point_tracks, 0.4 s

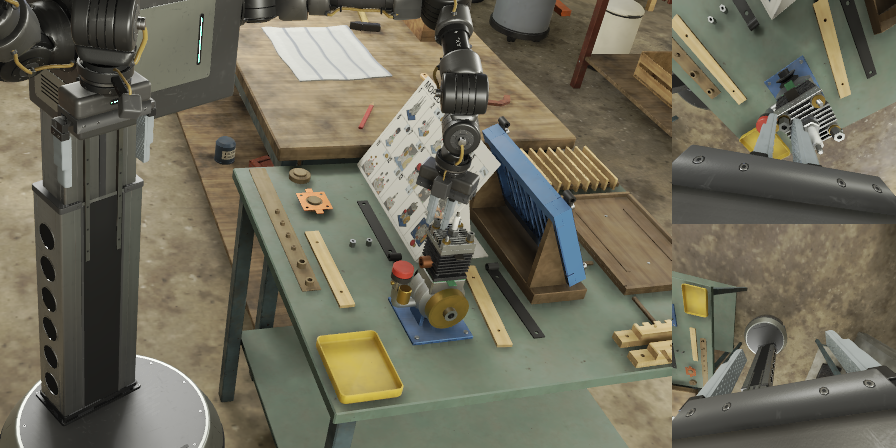R -310 -81 1258, -15 81 57, -71 32 -63, 110. L 205 -8 1896, -15 81 57, 87 38 -31, 21. Base. Camera 2086, 15 -81 -57
0: (104.6, 82.8, 1.190)
1: (144.3, 150.0, 1.300)
2: (60.5, 176.7, 1.217)
10: (449.7, 168.8, 1.828)
11: (446.0, 222.7, 1.890)
12: (427.7, 215.1, 1.902)
base: (0.000, 0.000, 0.000)

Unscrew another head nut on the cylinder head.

0: (104.6, 82.8, 1.190)
1: (144.4, 150.0, 1.299)
2: (60.6, 176.7, 1.217)
10: (450.0, 169.0, 1.828)
11: (439.4, 221.9, 1.889)
12: (434.7, 216.2, 1.904)
